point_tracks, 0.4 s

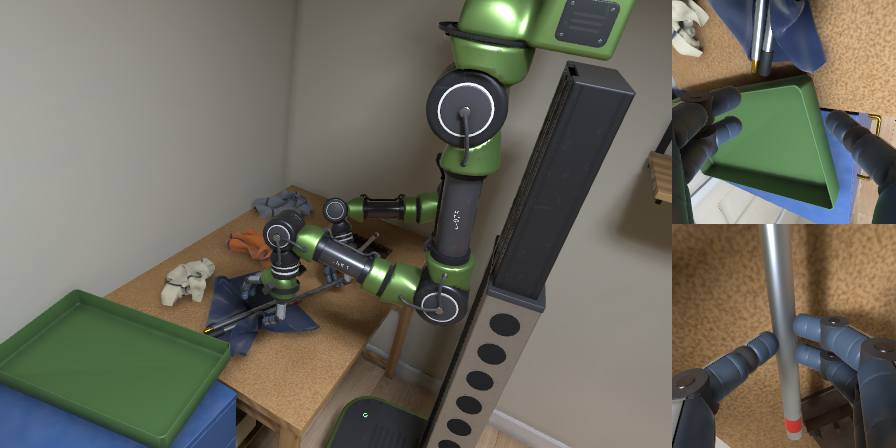R -1 176 1380, -19 79 58, -60 -56 57, 9, tips 0 -12 144, 12 14 146, -12 14 146. L -184 195 1063, -53 56 64, 57 79 -23, 59, tips 0 39 145, 12 -38 147, -12 -38 147. Base. Camera 939, 13 -84 -52
0: (342.3, 250.7, 1.311)
1: (337.4, 283.1, 1.372)
2: (331.7, 277.1, 1.389)
3: (0.000, -0.012, 0.144)
4: (0.012, 0.014, 0.146)
5: (-0.012, 0.014, 0.146)
10: (280.0, 280.9, 0.987)
11: (266.3, 319.3, 1.054)
12: (248.5, 291.5, 1.072)
13: (0.000, 0.039, 0.145)
14: (0.012, -0.038, 0.147)
15: (-0.012, -0.038, 0.147)
base: (0.000, 0.000, 0.000)

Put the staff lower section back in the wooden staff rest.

0: (347.7, 247.8, 1.315)
1: (341.1, 278.9, 1.380)
2: (337.2, 274.7, 1.391)
3: (0.000, 0.004, 0.137)
4: (0.012, -0.002, 0.140)
5: (-0.012, -0.001, 0.140)
10: (279.9, 280.9, 0.987)
11: (266.2, 319.4, 1.054)
12: (248.4, 291.5, 1.072)
